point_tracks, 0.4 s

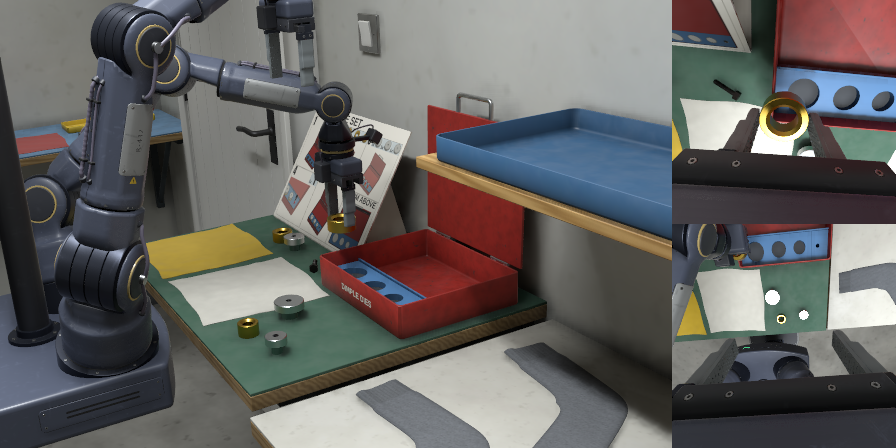R -74 -245 1401, 6 94 32, 47 26 -84, 110. L 10 -16 1659, 6 94 32, 47 26 -84, 55. Base. Camera 1514, -6 -94 -32
0: (284.0, -1.8, 1.362)
1: (273.8, 69.3, 1.456)
2: (307.6, 78.0, 1.346)
10: (336.6, 154.9, 1.620)
11: (349.6, 219.8, 1.627)
12: (331.1, 210.1, 1.691)
base: (0.000, 0.000, 0.000)

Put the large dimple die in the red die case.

0: (283.9, -1.8, 1.362)
1: (273.8, 69.4, 1.456)
2: (307.6, 78.0, 1.346)
10: (347.0, 176.9, 1.601)
11: (359.1, 241.7, 1.612)
12: (342.5, 232.5, 1.667)
